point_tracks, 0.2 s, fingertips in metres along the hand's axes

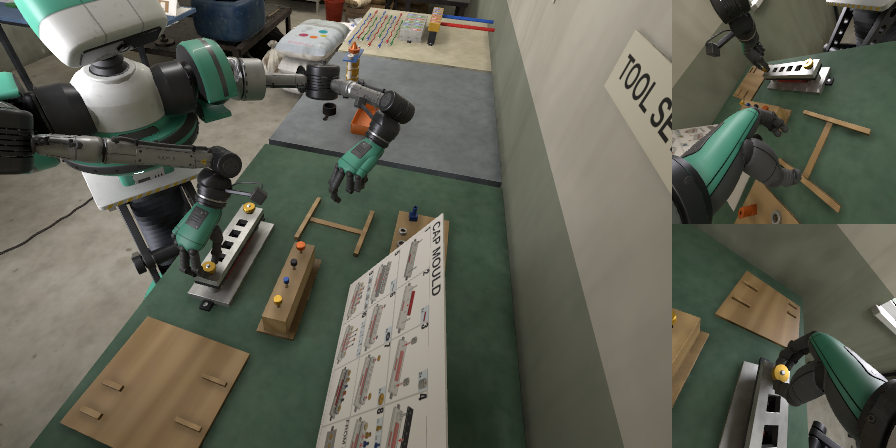R -267 87 772, -5 73 69, -51 57 -64, 21, tips 14 29 123, 24 64 125, 5 65 125, -10 43 56, -22 41 51. L 32 -83 904, -4 71 70, 80 -40 45, 63, tips 15 -8 125, 23 -85 126, 6 -86 126, -10 -40 66, -21 -39 59. Base. Camera 702, 4 -72 -70
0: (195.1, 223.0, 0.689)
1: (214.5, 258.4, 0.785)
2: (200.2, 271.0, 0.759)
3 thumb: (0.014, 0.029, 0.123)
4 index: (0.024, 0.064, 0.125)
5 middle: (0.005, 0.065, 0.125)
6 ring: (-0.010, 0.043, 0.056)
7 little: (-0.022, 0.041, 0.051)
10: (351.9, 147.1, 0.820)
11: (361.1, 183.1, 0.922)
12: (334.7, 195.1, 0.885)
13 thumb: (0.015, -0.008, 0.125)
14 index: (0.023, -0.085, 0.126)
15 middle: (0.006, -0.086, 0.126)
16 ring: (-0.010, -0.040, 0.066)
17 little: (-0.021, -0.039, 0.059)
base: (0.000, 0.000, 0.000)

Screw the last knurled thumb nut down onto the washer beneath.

0: (194.4, 222.5, 0.689)
1: (211.3, 260.2, 0.780)
2: (202.3, 268.0, 0.764)
3 thumb: (0.027, 0.057, 0.112)
4 index: (0.020, 0.047, 0.119)
5 middle: (0.005, 0.050, 0.118)
6 ring: (-0.010, 0.044, 0.055)
7 little: (-0.021, 0.041, 0.051)
10: (351.5, 146.8, 0.820)
11: (360.8, 182.9, 0.922)
12: (334.4, 194.8, 0.885)
14 index: (0.024, -0.086, 0.126)
16 ring: (-0.010, -0.040, 0.065)
